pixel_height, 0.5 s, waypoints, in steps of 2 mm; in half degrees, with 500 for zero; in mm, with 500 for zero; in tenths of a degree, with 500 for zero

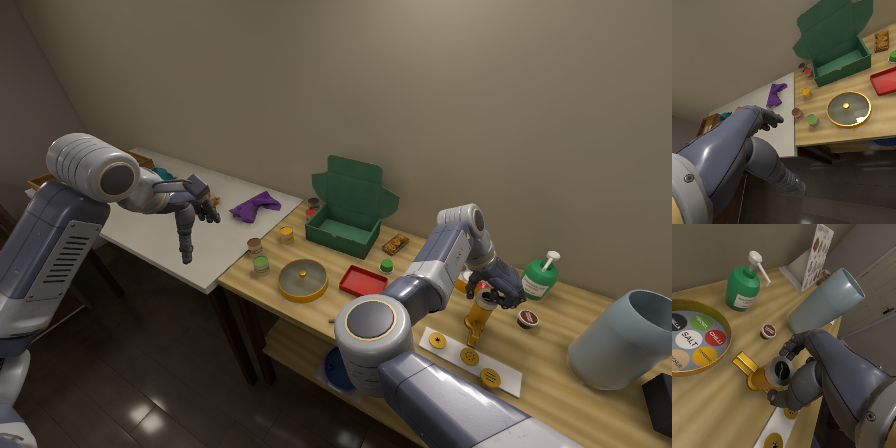R 349 545 404, 0 100 0, 96 0 -26, 57, tips 15 11 124, 24 82 125, 7 82 125, -10 40 66, -22 39 59. L -264 372 422, 0 100 0, -9 0 -100, 96, tips 15 12 123, 21 -106 124, 4 -106 125, -13 -107 122, -28 -104 102. Base. Camera 1388, 0 63 78, 100 0 0

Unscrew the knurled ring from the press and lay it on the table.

R487297421500500500485t500505500i500496501m500496500r500500500l500500500 L201235508500500500500 B500500500
